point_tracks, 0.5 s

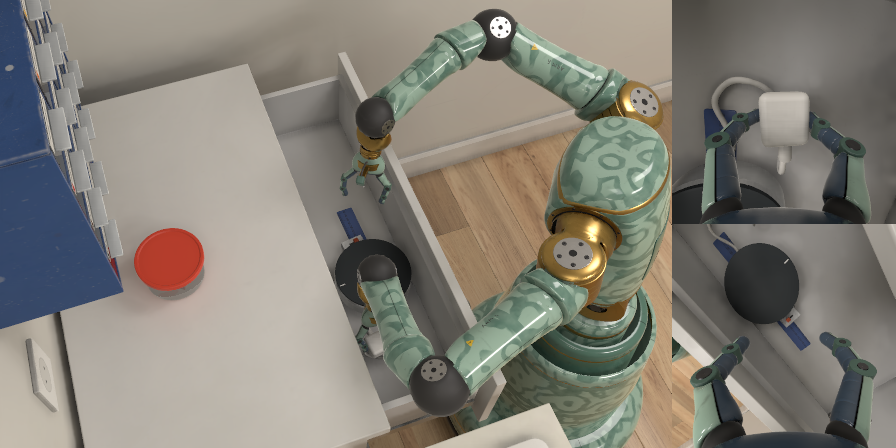R 50 -52 1390, -9 72 69, -97 -22 10, 56, tips 0 -33 96, 0 34 97. L 73 218 1400, 2 78 63, -91 28 -31, 31, tips 0 21 96, 0 -21 97. Camera 1357, 0 -52 -85
0: (370.8, 141.7, 1.308)
1: (383.3, 199.0, 1.386)
2: (342.4, 190.1, 1.394)
3: (0.000, -0.033, 0.096)
4: (0.000, 0.034, 0.097)
10: (375.7, 295.7, 1.324)
11: (362.6, 347.5, 1.392)
12: (387.5, 338.4, 1.407)
13: (0.000, 0.021, 0.096)
14: (0.000, -0.021, 0.097)

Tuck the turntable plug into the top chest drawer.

0: (370.9, 141.8, 1.307)
1: (383.3, 199.0, 1.386)
2: (342.5, 190.1, 1.394)
10: (373.3, 292.7, 1.350)
11: (367.9, 346.9, 1.411)
12: (385.3, 340.3, 1.422)
13: (0.000, 0.003, 0.090)
14: (0.000, 0.006, 0.086)
